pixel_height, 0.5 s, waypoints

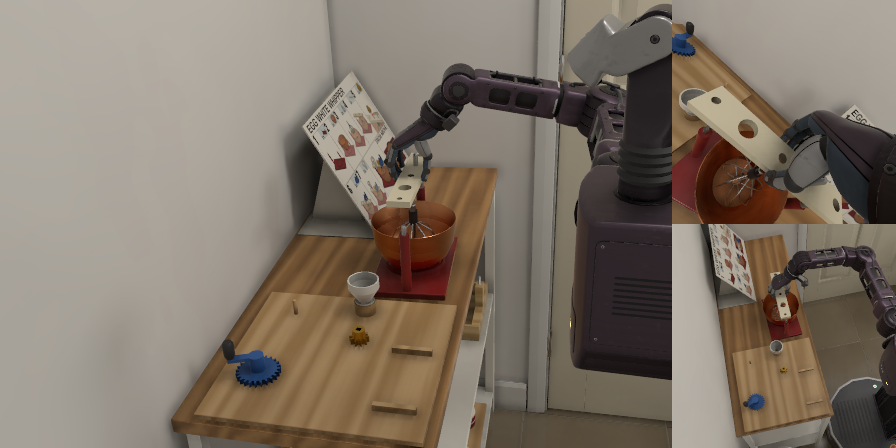R 92 595 1370, 1 100 -1, -97 1 25, 39, tips 13 15 104, 17 66 105, 3 66 105, -10 66 102, -23 62 92. Base. Camera 806, -4 45 89, 100 9 0

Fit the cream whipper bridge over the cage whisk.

R411181196500500500485t500521495i500489498m500492498r500497500l500500500 B500500500
